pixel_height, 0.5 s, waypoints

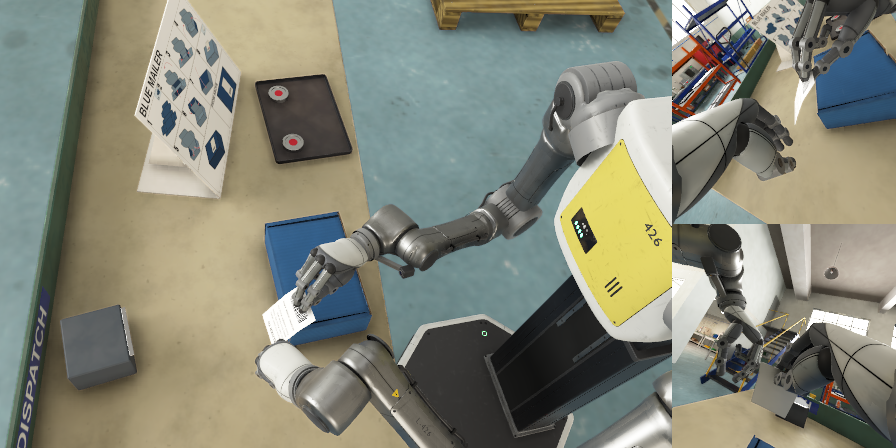R 52 959 438, -58 54 -61, -53 -82 -22, 0, tips 18 45 134, 26 57 135, 7 56 135, -11 46 60. L 26 1001 314, 0 100 0, 68 0 -74, 18, tips 16 -34 134, 25 -67 135, 7 -68 135, -11 -43 72. Base. Camera 1141, 10 84 54, 99 -11 0

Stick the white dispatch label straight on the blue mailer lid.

R303303182t499518493i498492497m499490495r500499501 L285377140500500500501t500500500i501500501m500501500r500500500 B473463457
